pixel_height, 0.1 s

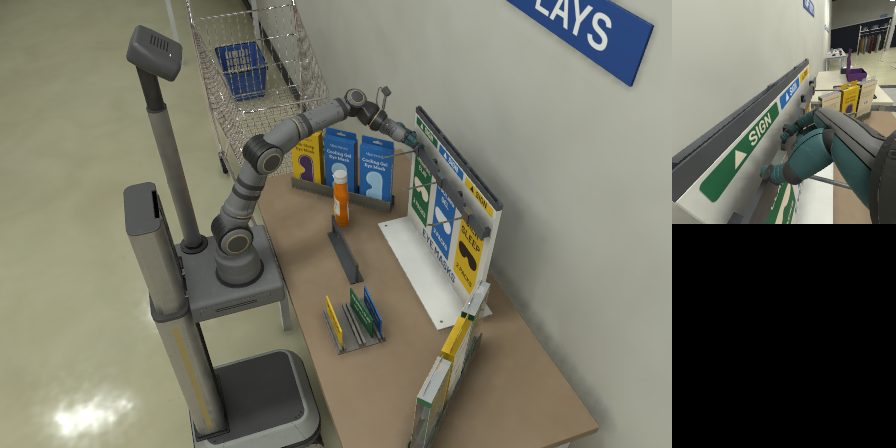R 213 959 1389, 77 58 25, 31 0 -95, 29, tips 14 11 104, 13 68 105, 5 36 62. Base. Camera 1344, -2 68 73, 100 3 0

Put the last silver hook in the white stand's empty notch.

R416138391500500501503t498498500i499502500m500500500 B500500500
